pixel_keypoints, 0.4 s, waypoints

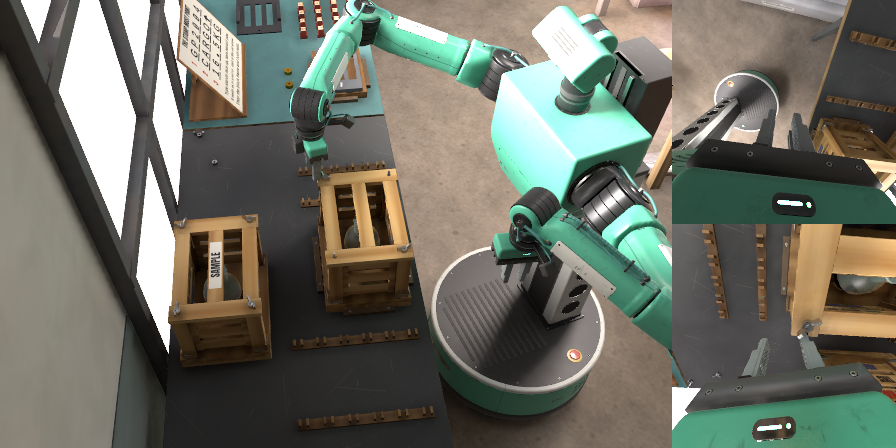R -57 -141 1741, 2 63 78, 33 73 -60, 44. L 372 108 1455, 1 63 77, -100 8 -6, 24. Base. Camera 1472, -2 -63 -77

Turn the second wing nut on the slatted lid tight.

R485355507484396505491418508 L687522500665576500685574500 B500500500
